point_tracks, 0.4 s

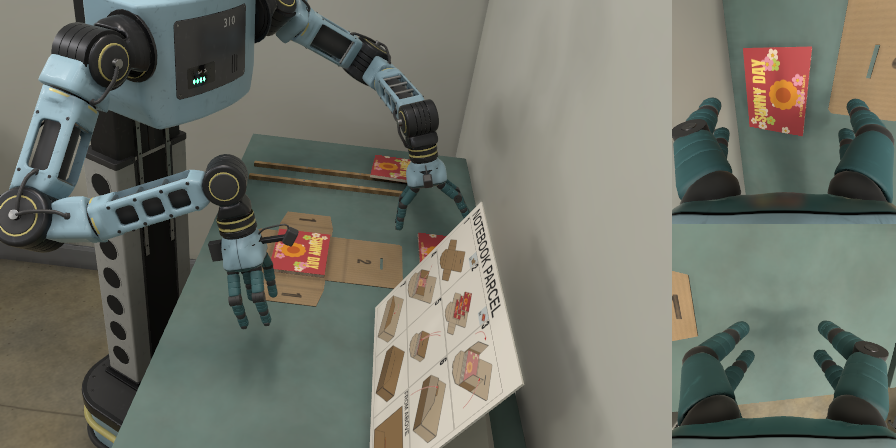R -128 133 1059, 18 91 38, -3 39 -92, 71, tips 19 -44 131, 19 43 131, -19 43 131, -19 -43 131. L 207 -13 1377, 18 91 37, -98 14 14, 112, tips 19 72 127, 19 -72 127, -19 -72 127, -19 73 127. Base. Camera 801, 9 -84 -54
0: (240.2, 238.3, 1.013)
1: (261.1, 290.2, 1.100)
2: (253.2, 318.1, 1.017)
3: (0.019, -0.044, 0.131)
4: (0.019, 0.043, 0.131)
5: (-0.019, 0.043, 0.131)
6: (-0.019, -0.043, 0.131)
10: (424.0, 164.2, 1.332)
11: (400.9, 221.1, 1.387)
12: (462.3, 212.5, 1.368)
13: (0.019, 0.072, 0.127)
14: (0.019, -0.072, 0.127)
15: (-0.019, -0.072, 0.127)
16: (-0.019, 0.073, 0.127)
base: (0.000, 0.000, 0.000)

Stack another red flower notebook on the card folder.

0: (240.0, 238.4, 1.013)
1: (260.9, 290.2, 1.101)
2: (253.0, 318.2, 1.017)
10: (435.5, 165.0, 1.335)
11: (411.9, 221.4, 1.391)
12: (473.0, 212.9, 1.373)
